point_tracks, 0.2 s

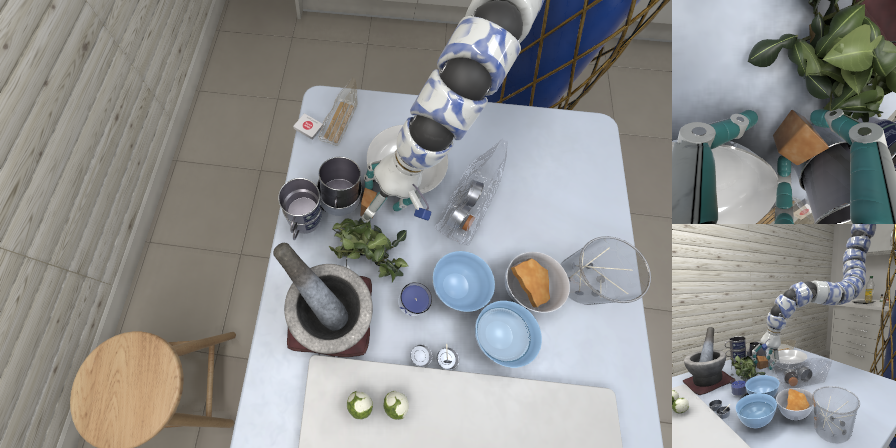R 91 -46 791, -25 42 87, -96 -19 -18, 68, tips 0 -42 146, 37 21 147, -37 22 146. Camera 761, -2 -35 -94
0: (400.4, 170.4, 0.686)
1: (397.2, 205.3, 0.799)
2: (357.9, 196.8, 0.783)
3: (0.000, -0.042, 0.146)
4: (0.037, 0.021, 0.147)
5: (-0.037, 0.022, 0.146)

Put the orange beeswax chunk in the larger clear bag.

0: (400.5, 170.2, 0.687)
1: (395.3, 204.9, 0.798)
2: (359.9, 197.2, 0.784)
3: (0.000, -0.038, 0.146)
4: (0.033, 0.019, 0.147)
5: (-0.033, 0.018, 0.146)
